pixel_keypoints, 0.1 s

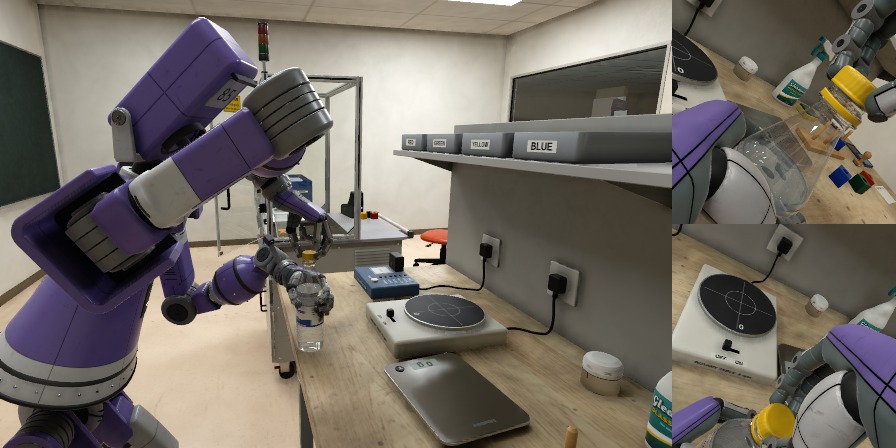R -58 60 838, -1 98 21, 99 3 -13, 23, tips 16 28 123, 24 67 125, 6 65 124, -10 40 63. L -60 169 834, 0 46 -89, -100 -1 0, 25, tips 16 -28 122, 21 -69 124, 5 -66 124, -12 -74 120. Camera 459, 0 -98 -21

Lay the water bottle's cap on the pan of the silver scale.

R471455498466540491479538506t504537483i498480493m499482492r500500498 L474572500464620501477620501t499472491i499517496m500509496r500507498
